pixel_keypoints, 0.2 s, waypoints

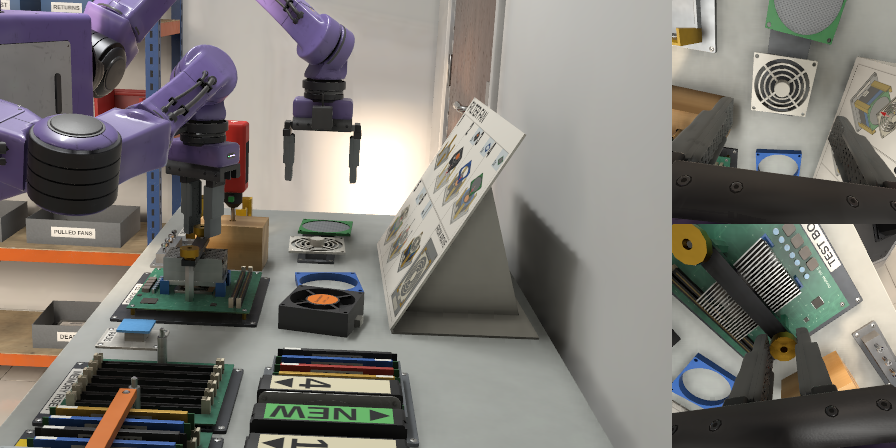R -191 3 1290, -4 97 25, -88 -16 46, 25. L -25 -83 1478, -4 97 24, 100 4 -1, 94. Base. Camera 415, 4 -97 -24

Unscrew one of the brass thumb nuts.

R367378501377503504356500496 L487314500 B500500500
